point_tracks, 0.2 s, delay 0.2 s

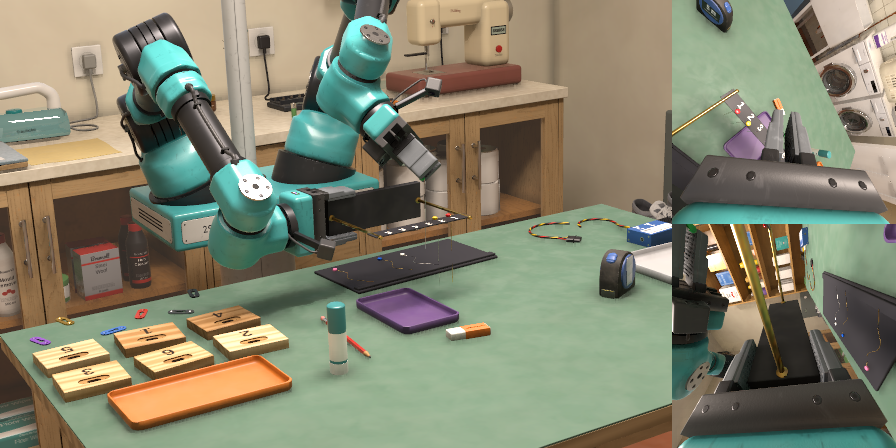R 13 -16 1782, 85 -18 50, 4 96 27, 60. L 136 -87 1698, 63 66 -41, -33 -25 -91, 7. Camera 1401, -5 -96 -27
0: (277.1, 226.3, 1.722)
1: (341.9, 188.4, 1.772)
2: (343.9, 236.9, 1.793)
10: (373.9, 116.3, 1.748)
11: (422.2, 162.9, 1.686)
12: (426.9, 168.2, 1.710)

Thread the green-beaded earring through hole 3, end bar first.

0: (277.1, 226.4, 1.722)
1: (341.8, 191.0, 1.773)
2: (344.0, 233.3, 1.792)
10: (373.5, 122.7, 1.750)
11: (421.9, 169.8, 1.690)
12: (426.2, 174.5, 1.712)
